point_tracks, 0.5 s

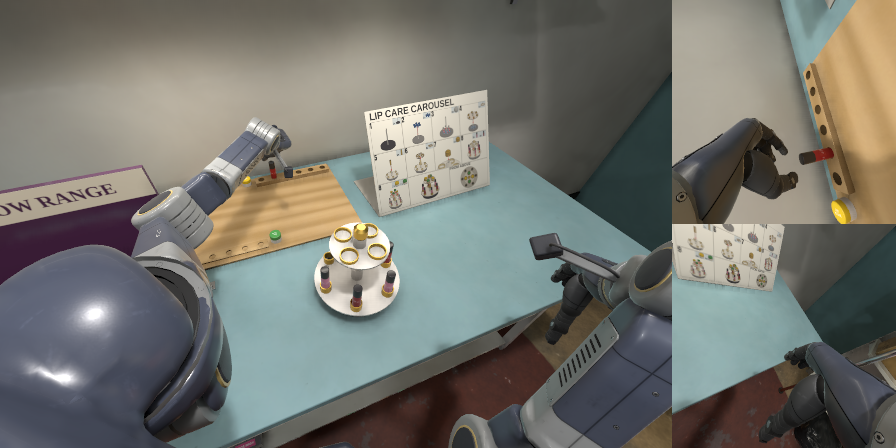R 345 126 447, 0 70 71, 56 -59 58, 96, tips 15 -12 123, 21 106 124, 4 106 125, -13 107 122, -28 104 102. L -208 -220 911, -55 18 82, -63 56 -54, 16, tips 15 -25 125, 15 -69 125, 6 -43 74, -10 -40 66, -21 -39 59. Base. Head 34 45. Camera 608, 0 -70 -71
0: (609.1, 256.2, 0.361)
1: (552.5, 334.4, 0.413)
2: (560.5, 277.7, 0.481)
3: (0.015, -0.012, 0.123)
4: (0.021, 0.106, 0.124)
5: (0.004, 0.106, 0.125)
6: (-0.013, 0.107, 0.122)
7: (-0.028, 0.104, 0.102)
10: (284.6, 137.7, 0.813)
11: (265.0, 156.3, 0.901)
12: (273.6, 151.4, 0.921)
13: (0.015, -0.025, 0.125)
14: (0.015, -0.069, 0.125)
15: (0.006, -0.043, 0.074)
16: (-0.010, -0.040, 0.066)
17: (-0.021, -0.039, 0.059)
base: (0.000, 0.000, 0.000)
head: (0.591, 0.792)

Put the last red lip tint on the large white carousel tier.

0: (609.1, 256.1, 0.362)
1: (552.4, 334.2, 0.413)
2: (560.4, 277.7, 0.481)
10: (286.2, 144.9, 0.829)
11: (266.6, 162.0, 0.917)
12: (274.9, 157.1, 0.936)
14: (0.015, -0.068, 0.125)
17: (-0.021, -0.039, 0.060)
head: (0.592, 0.792)
